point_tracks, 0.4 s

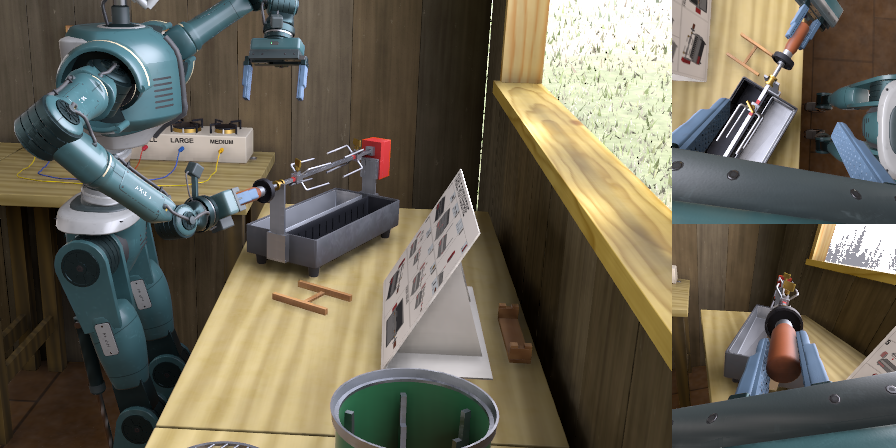R -183 -54 1775, 53 -25 81, 77 -26 -58, 27. L -136 -281 1895, -8 98 -18, -97 -4 22, 110. Base. Camera 705, 2 -95 -31
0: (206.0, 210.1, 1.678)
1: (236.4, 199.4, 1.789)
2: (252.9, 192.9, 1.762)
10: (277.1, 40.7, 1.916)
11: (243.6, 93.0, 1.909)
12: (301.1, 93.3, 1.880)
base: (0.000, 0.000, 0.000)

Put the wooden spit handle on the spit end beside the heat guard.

0: (206.3, 210.3, 1.677)
1: (234.1, 200.3, 1.792)
2: (255.0, 192.1, 1.758)
10: (277.0, 40.7, 1.916)
11: (243.5, 93.0, 1.909)
12: (301.0, 93.3, 1.880)
